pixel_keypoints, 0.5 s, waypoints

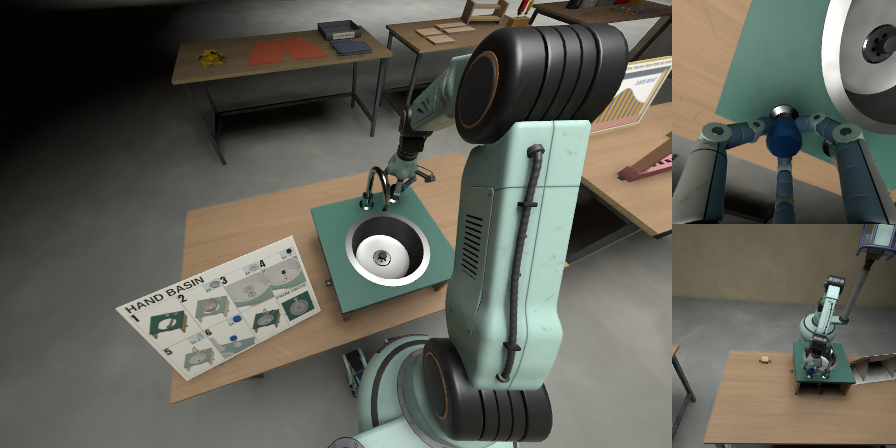R 202 -113 764, 0 57 82, -96 23 -16, 29, tips 0 -22 144, 20 11 144, -19 12 144. Base. Camera 785, 0 -57 -82

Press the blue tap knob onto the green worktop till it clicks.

R567406497562447495553449497t500528485i464479473m534479476 B500500500
